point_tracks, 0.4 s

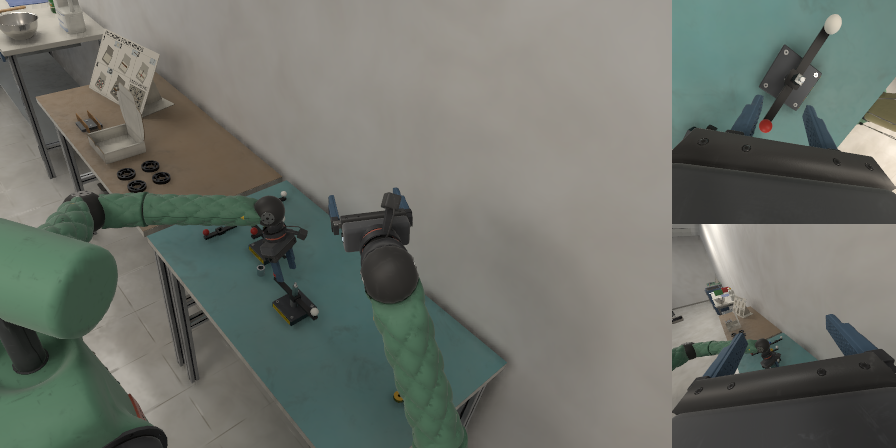R 53 -46 956, -14 -59 79, 99 -12 8, 110. L -149 142 1548, 18 85 49, -48 51 -71, 56. Base. Camera 2125, 7 -76 -64
0: (376.7, 238.0, 0.861)
1: (328.9, 202.3, 0.951)
2: (398.1, 194.0, 0.962)
10: (275.7, 236.8, 1.489)
11: (278.0, 277.8, 1.521)
12: (292.0, 263.1, 1.576)
base: (0.000, 0.000, 0.000)

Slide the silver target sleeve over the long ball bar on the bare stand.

0: (376.8, 237.8, 0.861)
1: (329.0, 202.2, 0.952)
2: (398.1, 194.0, 0.962)
10: (263.3, 227.1, 1.499)
11: (272.9, 265.4, 1.546)
12: (274.2, 248.1, 1.604)
